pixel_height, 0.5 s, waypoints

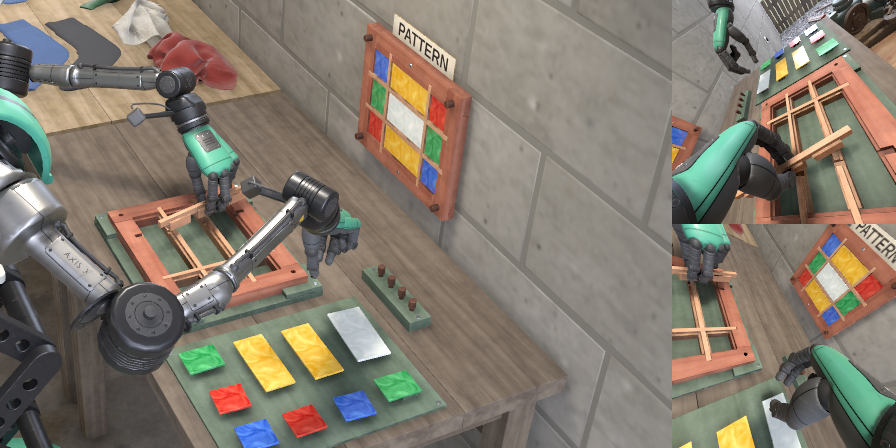R 45 1042 1403, 0 100 1, 36 -1 93, 26, tips 15 26 124, 24 67 125, 7 67 125, -10 41 66, -21 39 59. L -155 1094 1633, 1 100 1, -70 0 72, 11, tips 14 -33 124, 23 -58 126, 7 -59 125, -10 -43 56, -22 -42 51. Base. Camera 1159, 4 57 82, 100 -7 0

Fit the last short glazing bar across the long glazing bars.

R319262117500500500499t500500500i500499500m500499500r500500500l500500500 L190212051500531501489t502481493i498510496m499509496r500500500l501501501
